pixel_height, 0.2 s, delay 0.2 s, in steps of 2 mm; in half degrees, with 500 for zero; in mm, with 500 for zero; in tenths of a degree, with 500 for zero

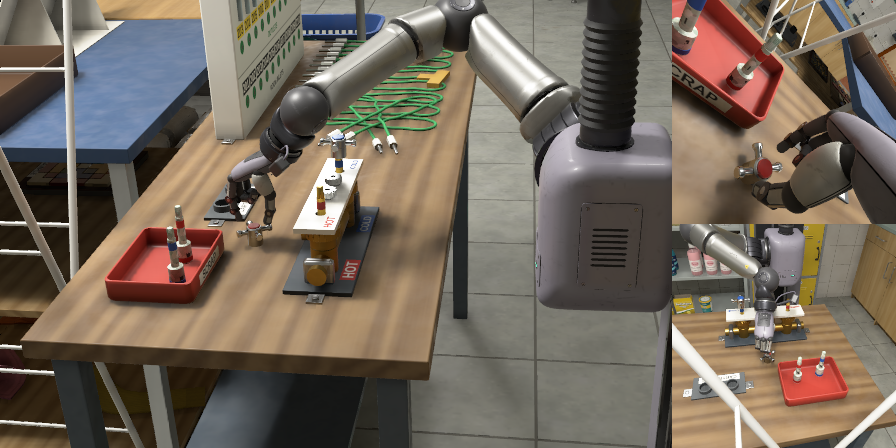R -166 647 1351, 0 100 0, -91 0 42, 23, tips 13 15 104, 13 65 106, 5 37 62, -8 34 55. Base. Camera 1495, -3 44 90, 100 6 0

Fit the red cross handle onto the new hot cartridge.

R253228413t500500500i500500500m500500500r500500499 B500500500
